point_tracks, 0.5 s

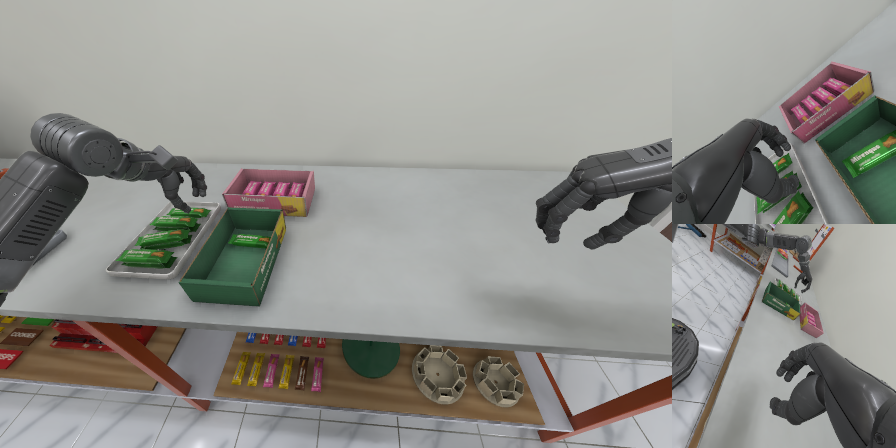R 322 15 345, -2 74 68, -93 -27 26, 31, tips 15 24 125, 24 70 125, 6 70 125, -10 40 66, -21 39 59. L -319 -55 565, 3 67 74, -14 74 -66, 37, tips 15 -21 124, 24 -73 125, 7 -72 125, -10 -41 65, -21 -39 59. Base. Head 4 28. Camera 1220, -2 -75 -66
0: (647.6, 152.5, 0.264)
1: (595.0, 239.6, 0.338)
2: (550.7, 229.1, 0.352)
3: (0.015, 0.024, 0.125)
4: (0.024, 0.070, 0.125)
5: (0.006, 0.070, 0.125)
6: (-0.010, 0.040, 0.066)
7: (-0.021, 0.039, 0.059)
10: (162.1, 150.8, 0.476)
11: (184.5, 207.2, 0.546)
12: (197.5, 189.9, 0.583)
13: (0.015, -0.021, 0.124)
14: (0.024, -0.073, 0.125)
15: (0.007, -0.072, 0.125)
16: (-0.010, -0.041, 0.065)
17: (-0.021, -0.039, 0.059)
base: (0.000, 0.000, 0.000)
head: (0.069, 0.489)

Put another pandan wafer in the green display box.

0: (647.0, 152.4, 0.264)
1: (594.7, 239.5, 0.338)
2: (550.2, 229.0, 0.352)
3: (0.015, 0.023, 0.124)
7: (-0.022, 0.039, 0.059)
10: (135.2, 154.6, 0.517)
11: (156.1, 208.6, 0.580)
12: (171.0, 193.6, 0.620)
14: (0.024, -0.073, 0.126)
16: (-0.010, -0.040, 0.066)
17: (-0.021, -0.039, 0.060)
